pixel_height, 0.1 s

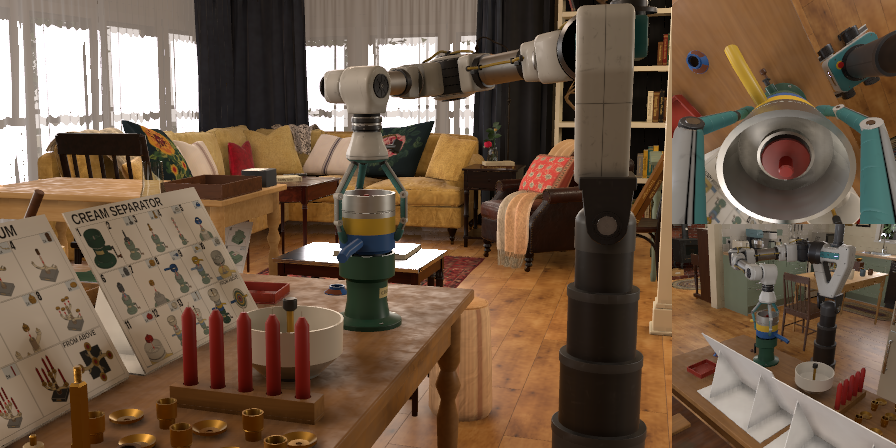R 60 276 1683, 0 100 0, 18 0 -98, 105, tips 0 -56 199, 51 30 200, -52 31 200. Base. Camera 457, 0 15 99, 100 1 0

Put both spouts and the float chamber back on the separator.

R366238171500500500485t500520498i470485497m530485497 B500500500
